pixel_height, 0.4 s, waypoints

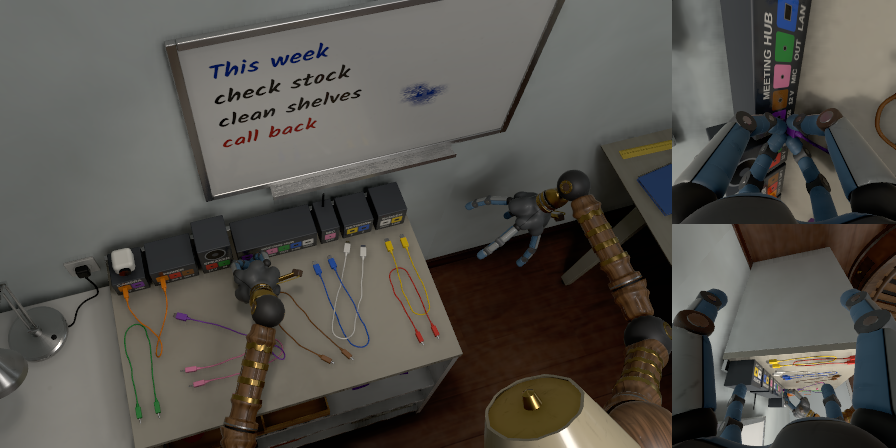R 531 1661 870, -50 86 -6, -52 -36 -77, 195, tips 0 -110 179, 109 0 179, 0 109 179, -109 0 179. L -171 1698 774, -24 64 73, 85 50 -16, 9, tips 0 19 177, 10 2 172, -2 -9 172, -21 -5 177. Base. Camera 1755, 4 88 47, 100 -4 0

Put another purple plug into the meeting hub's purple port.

R495233094t500500500m500500500r500500500 L249262058500500500491t500490494i499498499m502501500r511512494 B500500500
